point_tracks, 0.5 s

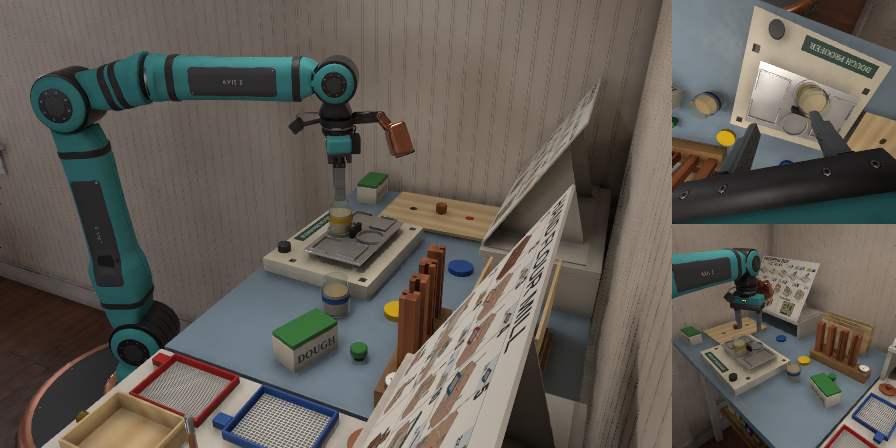R 6 -76 1144, 3 90 44, -6 -44 90, 65. Base. Camera 616, -2 -90 -44
0: (336.7, 131.4, 1.091)
1: (339.4, 194.8, 1.105)
2: (336.9, 179.5, 1.182)
base: (0.000, 0.000, 0.000)

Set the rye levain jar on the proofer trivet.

0: (332.4, 172.7, 0.959)
1: (340.1, 244.2, 0.972)
2: (328.7, 223.3, 1.051)
